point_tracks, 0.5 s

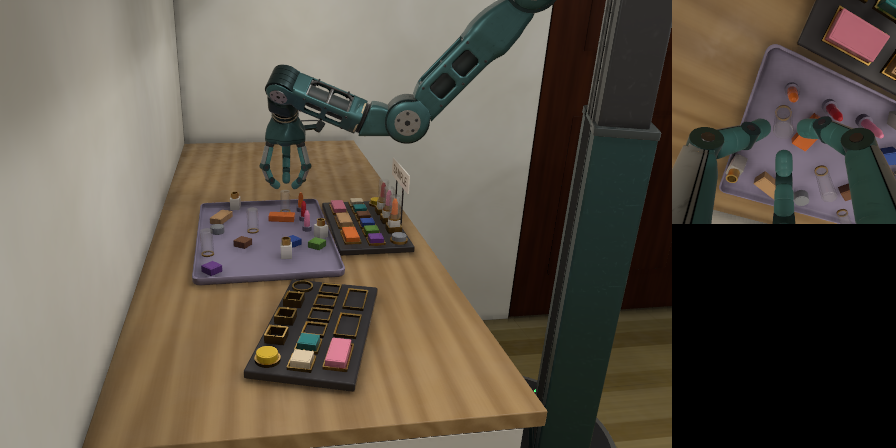R -116 -100 1392, -2 93 37, 5 37 -93, 31, tips 0 -24 152, 21 12 152, -21 12 152. Base. Camera 510, 2 -93 -37
0: (284.4, 129.0, 1.348)
1: (285.2, 176.6, 1.416)
2: (284.7, 183.4, 1.368)
3: (0.000, -0.024, 0.152)
4: (0.021, 0.012, 0.152)
5: (-0.021, 0.012, 0.152)
base: (0.000, 0.000, 0.000)

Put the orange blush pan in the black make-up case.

0: (283.7, 143.0, 1.359)
1: (284.4, 190.0, 1.424)
2: (284.0, 196.1, 1.384)
3: (0.000, -0.019, 0.152)
4: (0.017, 0.010, 0.152)
5: (-0.017, 0.010, 0.152)
